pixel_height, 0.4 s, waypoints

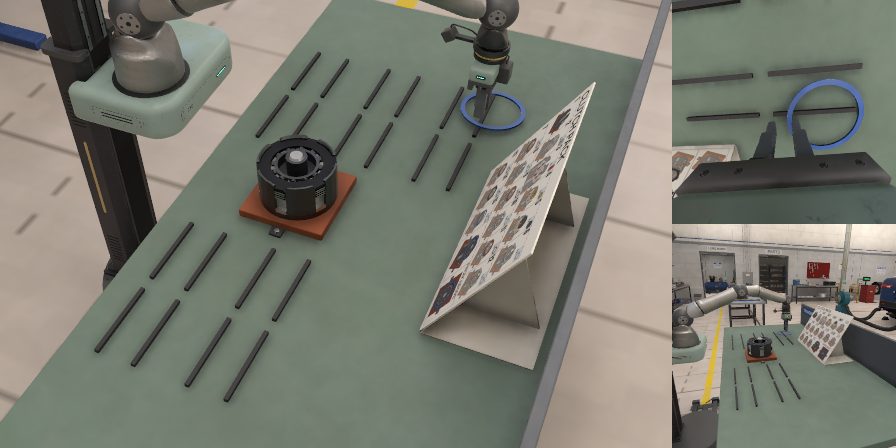R 277 1116 1378, -3 100 -5, 39 6 92, 22. Base. Camera 1178, -1 73 69, 100 1 0

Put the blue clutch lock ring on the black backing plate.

R484122020501500500500 B500500500
